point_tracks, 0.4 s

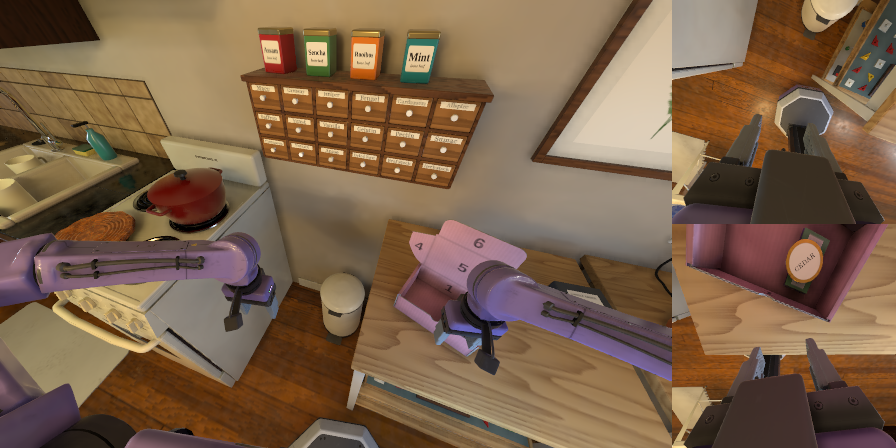R 266 257 502, 1 73 68, 99 9 -10, 59. L -187 210 552, 0 72 69, 99 10 -10, 60. Base. Camera 664, 0 -72 -69
0: (476.2, 313.2, 0.420)
1: (435.2, 335.2, 0.506)
2: (472.1, 340.2, 0.498)
10: (246.1, 281.8, 0.469)
11: (274.9, 310.5, 0.548)
12: (243.8, 306.0, 0.556)
base: (0.000, 0.000, 0.000)

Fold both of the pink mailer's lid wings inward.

0: (476.1, 313.3, 0.420)
1: (435.1, 335.3, 0.506)
2: (472.1, 340.3, 0.498)
10: (245.8, 282.0, 0.469)
11: (274.8, 310.6, 0.548)
12: (243.7, 306.1, 0.556)
base: (0.000, 0.000, -0.204)
